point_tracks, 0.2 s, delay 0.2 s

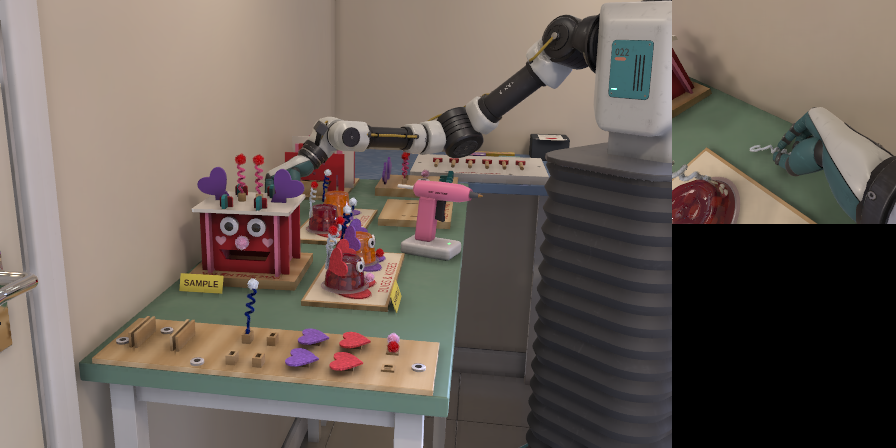R -124 -27 1609, -4 97 -24, -100 -3 2, 0, tips 16 36 125, 16 57 126, 6 44 72, -10 40 63, -21 39 57. Base. Camera 434, 0 -96 -27
0: (282.6, 159.7, 1.638)
1: (283.9, 210.9, 1.608)
2: (275.0, 210.5, 1.609)
3: (0.016, 0.036, 0.125)
4: (0.016, 0.057, 0.126)
5: (0.006, 0.044, 0.072)
6: (-0.010, 0.040, 0.063)
7: (-0.021, 0.039, 0.057)
base: (0.000, 0.000, 0.000)

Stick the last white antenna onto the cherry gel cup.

0: (306.7, 115.7, 1.545)
1: (291.0, 169.4, 1.566)
2: (282.5, 166.3, 1.560)
3: (0.016, 0.043, 0.122)
4: (0.017, 0.049, 0.123)
5: (0.006, 0.044, 0.067)
6: (-0.010, 0.040, 0.059)
7: (-0.021, 0.039, 0.054)
